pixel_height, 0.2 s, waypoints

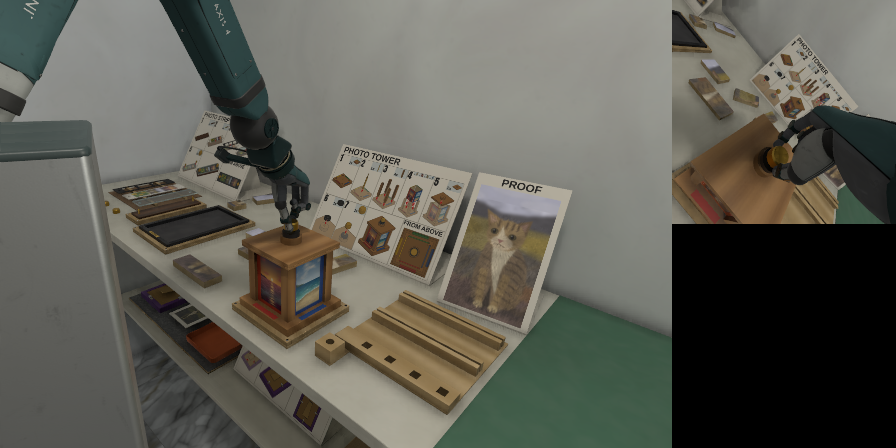R -74 327 774, 2 100 -1, 53 0 85, 9, tips 6 29 124, 24 62 125, 6 44 74. Base. Camera 535, 2 39 92, 100 -5 0

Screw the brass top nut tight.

R291221208500500500491t511510498i495491497m500500500 B500500500
